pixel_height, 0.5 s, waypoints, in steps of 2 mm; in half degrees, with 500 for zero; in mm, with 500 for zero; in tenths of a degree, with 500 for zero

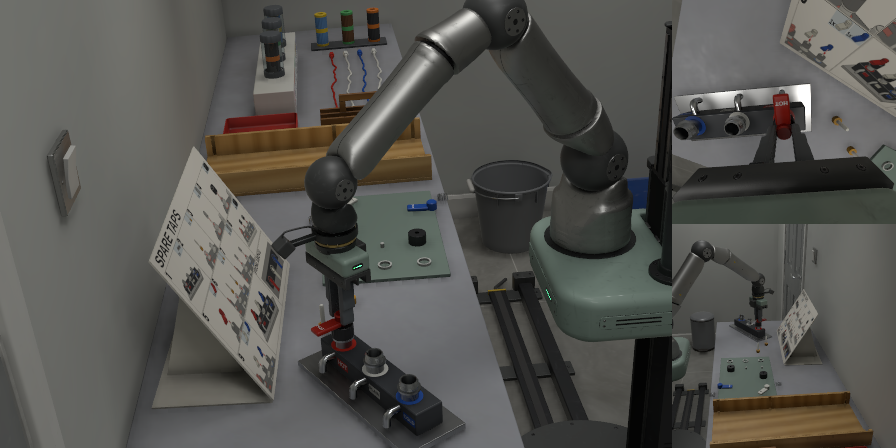R -54 798 1229, -1 100 -1, -55 0 83, 21. Base. Camera 1710, -4 46 89, 100 8 0

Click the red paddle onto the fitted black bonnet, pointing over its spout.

R341315452501500499479 B500500500
